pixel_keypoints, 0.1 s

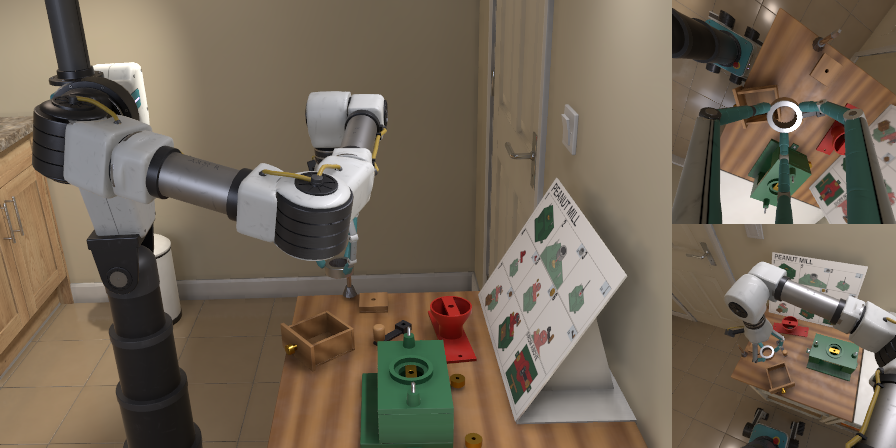R 4 73 1391, 6 91 40, 100 -4 -6, 49, tips 0 -29 199, 27 17 200, -28 16 200. Camera 779, -6 -92 -40

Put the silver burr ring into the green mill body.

R513485459500574462530575459t500520495i474485491m527483491
